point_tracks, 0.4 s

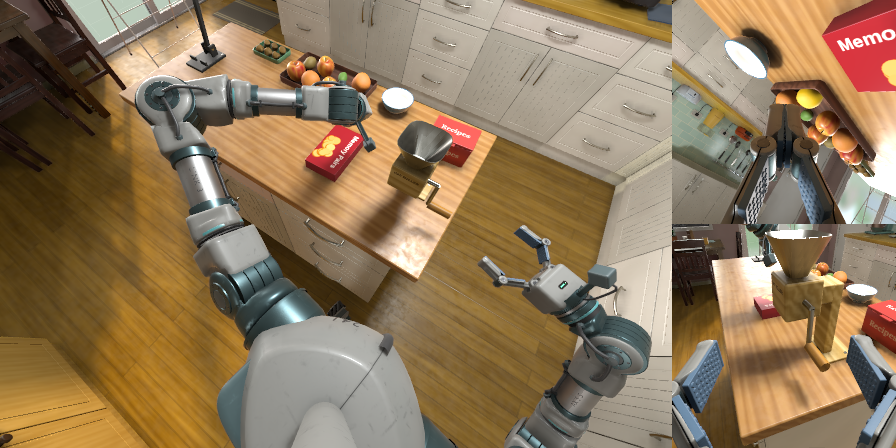R 318 38 503, -58 -70 43, 81 -53 23, 96. L 79 -311 735, 31 -30 90, -85 33 41, 0. Base. Head 44 63. Camera 1200, 0 -44 -90
0: (557.2, 292.9, 0.451)
1: (478.4, 259.6, 0.489)
2: (518.3, 226.8, 0.516)
10: (352.2, 109.5, 0.627)
11: (359.7, 115.1, 0.739)
12: (366.0, 111.6, 0.731)
base: (0.000, 0.000, 0.000)
head: (0.771, 1.107)

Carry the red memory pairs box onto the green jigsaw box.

0: (557.1, 292.9, 0.451)
1: (478.3, 259.7, 0.489)
2: (518.2, 226.8, 0.516)
10: (363.2, 117.3, 0.699)
11: (366.6, 129.4, 0.816)
12: (372.0, 125.2, 0.810)
